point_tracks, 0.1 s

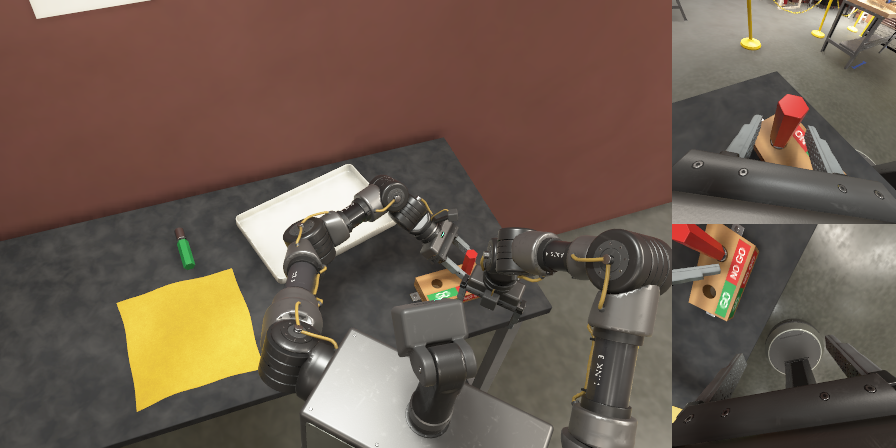R 335 195 1419, -2 62 78, 88 39 -28, 110. L 331 102 1612, 74 64 21, -44 70 -56, 60. Base. Camera 1402, 2 -62 -78
0: (496.9, 280.5, 1.325)
1: (457.8, 297.9, 1.437)
2: (512.8, 322.7, 1.400)
10: (431.6, 233.4, 1.588)
11: (460.1, 275.0, 1.590)
12: (470.3, 252.0, 1.635)
base: (0.000, 0.000, 0.000)

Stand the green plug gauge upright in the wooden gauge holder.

0: (496.8, 280.5, 1.325)
1: (457.8, 297.9, 1.437)
2: (512.8, 322.7, 1.400)
10: (424.9, 227.5, 1.580)
11: (453.5, 269.3, 1.583)
12: (463.9, 246.3, 1.627)
